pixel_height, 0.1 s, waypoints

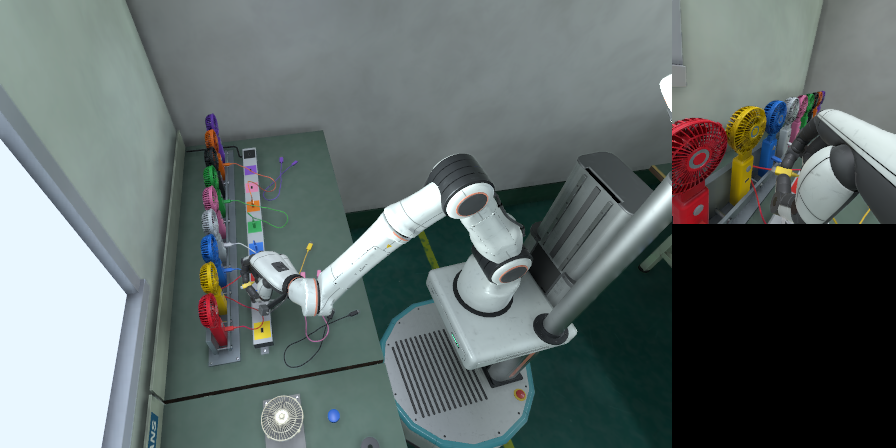R -263 994 596, -56 83 8, -38 -34 86, 0, tips 24 52 154, 26 80 156, 9 64 89, -14 61 79, -31 60 72. Base. Camera 1137, -1 77 64, 100 1 0

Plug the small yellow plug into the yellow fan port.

R244286132482519498501t503515493i503487493m500500500r500500500l501499501 B500501500
